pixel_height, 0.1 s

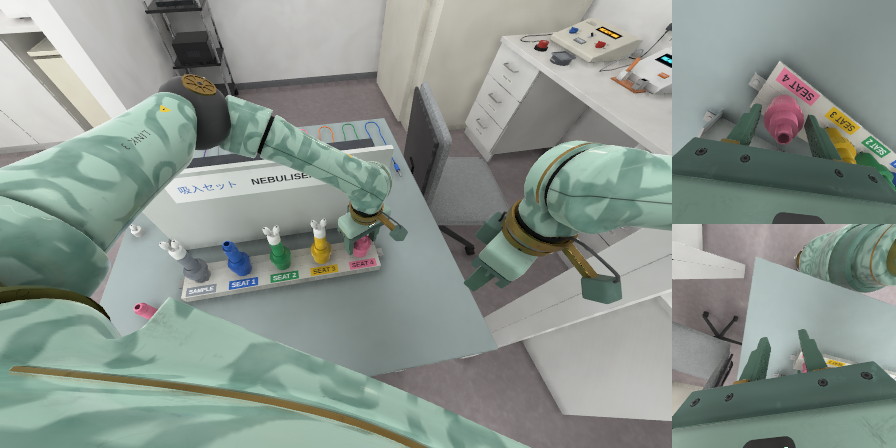R 239 387 171, 0 100 1, -77 0 -64, 40. L 63 546 324, 1 100 0, -83 1 -55, 61. Base. Head 20 55. Camera 617, 0 82 57, 100 0 0

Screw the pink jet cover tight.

R481273230 L360242072500499500500 B500500500
